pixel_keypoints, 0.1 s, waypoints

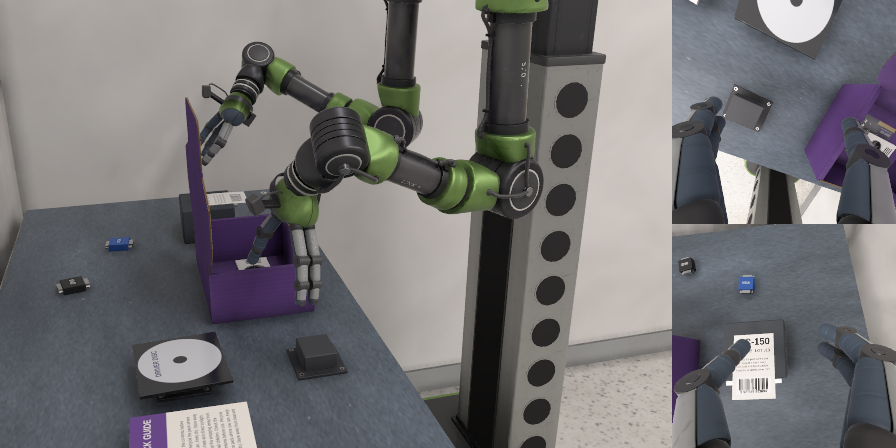R -288 -157 1614, -59 80 13, -27 -35 90, 75, tips 0 -47 146, 12 45 147, -12 45 147. L -85 76 1105, -21 94 28, -60 -35 72, 126, tips 0 75 145, 12 -74 147, -12 -74 147. Base. Camera 594, 0 -93 -36

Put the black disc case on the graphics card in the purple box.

R400326500371402498367384502t500500500i500500500m500500500 L418486447369596416461622471t500500500i500500501m500500500 B499500500
